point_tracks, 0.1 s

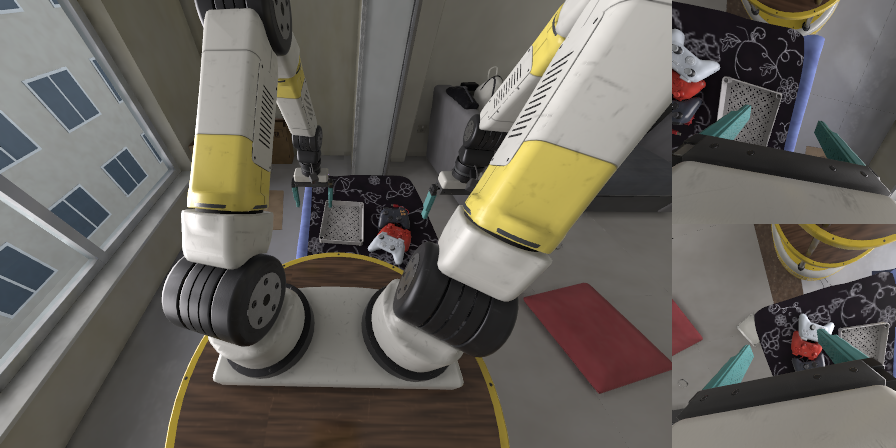R 339 -32 699, 0 67 74, -100 -1 1, 110. L -82 -78 849, 0 67 74, -100 -1 1, 110. Camera 840, 0 -67 -75
0: (459.4, 182.0, 0.610)
1: (464.5, 213.1, 0.699)
2: (422.6, 212.6, 0.700)
10: (310.7, 176.2, 0.760)
11: (296.2, 202.1, 0.850)
12: (330.4, 202.5, 0.848)

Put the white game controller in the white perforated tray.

0: (459.3, 181.9, 0.610)
1: (464.4, 213.1, 0.698)
2: (422.5, 212.6, 0.700)
10: (310.5, 176.2, 0.760)
11: (296.0, 202.0, 0.850)
12: (330.3, 202.4, 0.848)
